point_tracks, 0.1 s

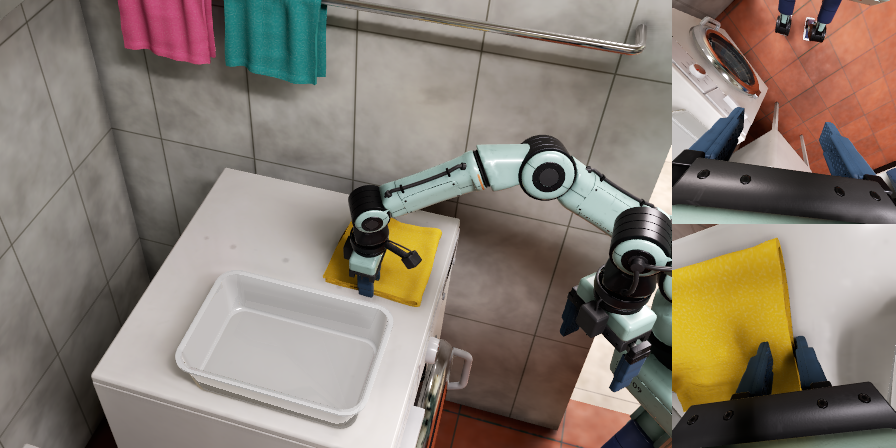R 65 114 1503, 4 63 78, -33 74 -58, 31. L 360 179 1070, -1 71 71, 46 63 -63, 94. Camera 1159, 1 -71 -71
0: (368.3, 244.1, 1.409)
1: (372.4, 271.3, 1.518)
2: (364.4, 291.8, 1.488)
10: (617.0, 296.6, 0.985)
11: (622.5, 383.2, 1.034)
12: (567.6, 322.9, 1.106)

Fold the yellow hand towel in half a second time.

0: (369.1, 242.9, 1.417)
1: (372.2, 272.8, 1.521)
2: (366.4, 287.6, 1.499)
